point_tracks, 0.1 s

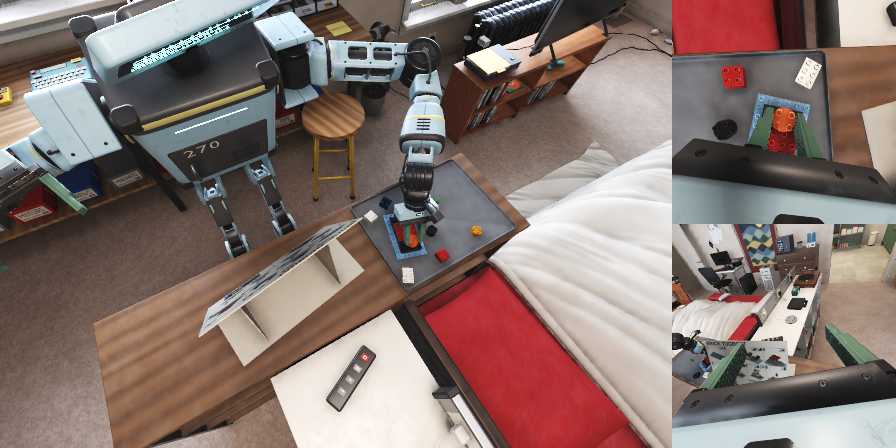R -432 15 453, 75 66 3, -59 69 -42, 110. L 229 45 924, 8 80 60, -98 18 -10, 30. Base. Camera 896, 1 -48 -87
0: (-28.2, 178.0, 0.449)
1: (78.8, 203.3, 0.480)
2: (-10.1, 266.8, 0.426)
10: (415.2, 204.3, 0.852)
11: (404.3, 239.6, 0.921)
12: (420.3, 236.5, 0.926)
base: (0.000, 0.000, 0.000)

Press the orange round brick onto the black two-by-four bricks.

0: (-28.2, 178.0, 0.449)
1: (78.9, 203.3, 0.480)
2: (-10.0, 266.7, 0.426)
10: (414.3, 205.5, 0.860)
11: (408.4, 239.8, 0.930)
12: (414.8, 238.5, 0.932)
